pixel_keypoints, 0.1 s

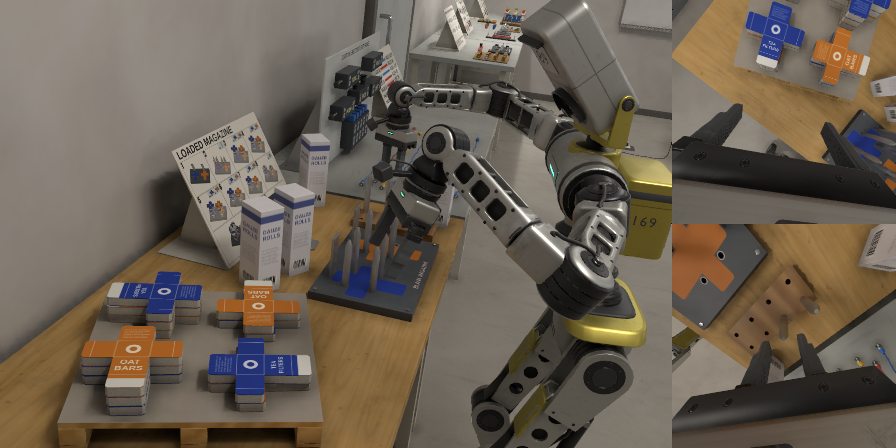R 153 -150 1880, -9 91 40, -68 -35 64, 36. L 81 50 1155, -45 84 30, -17 -41 90, 110. Base. Camera 771, 9 -91 -40

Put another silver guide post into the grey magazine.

R560356501 L581452500 B500500500
